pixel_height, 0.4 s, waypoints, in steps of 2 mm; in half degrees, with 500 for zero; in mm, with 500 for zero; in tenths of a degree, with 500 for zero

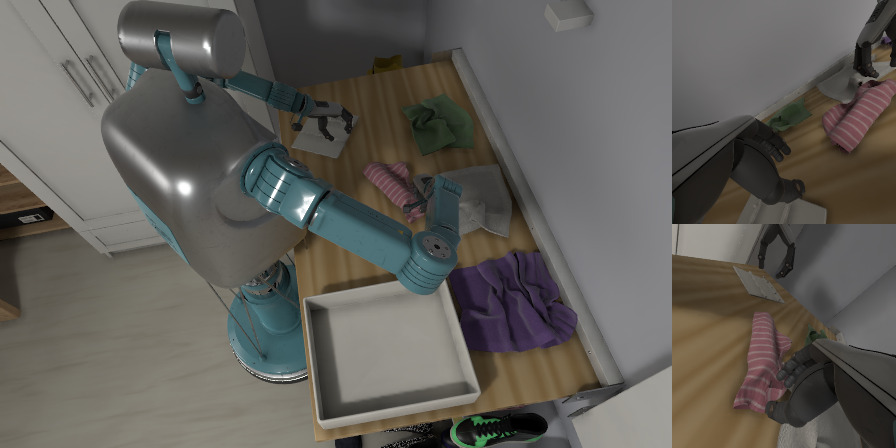R 126 1074 748, -4 100 3, -11 -3 99, 32, tips 15 23 124, 21 71 125, 4 71 125. L -98 1023 989, 21 98 -6, -91 18 -36, 40, tips 15 -19 124, 21 -74 126, 4 -74 126. Base. Camera 1915, -9 84 54, 99 11 0

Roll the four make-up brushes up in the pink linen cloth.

R415205433501522502510t501494500i500505500m500505500 L338132446500500500499t500500500i500501500m500500500 B500500500
